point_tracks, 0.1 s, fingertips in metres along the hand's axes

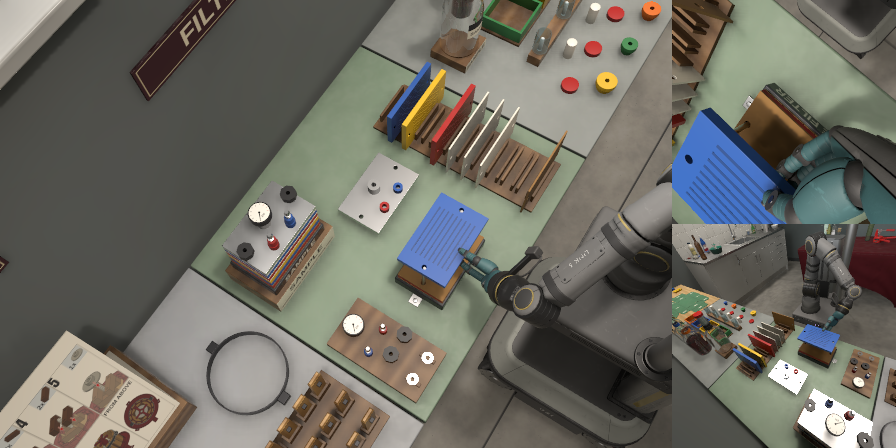R 248 58 1351, -70 -59 42, 25 35 90, 6, tips 16 36 102, 18 56 106, 3 54 106. Base. Camera 2215, -8 -38 -92
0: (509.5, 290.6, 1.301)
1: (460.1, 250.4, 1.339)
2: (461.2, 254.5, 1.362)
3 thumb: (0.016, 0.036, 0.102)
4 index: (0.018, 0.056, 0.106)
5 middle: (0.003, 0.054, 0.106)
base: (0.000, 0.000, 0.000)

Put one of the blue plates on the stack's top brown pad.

0: (509.4, 291.0, 1.303)
1: (460.1, 252.1, 1.348)
2: (461.2, 255.4, 1.366)
3 thumb: (0.016, 0.051, 0.094)
4 index: (0.018, 0.045, 0.104)
5 middle: (0.003, 0.050, 0.104)
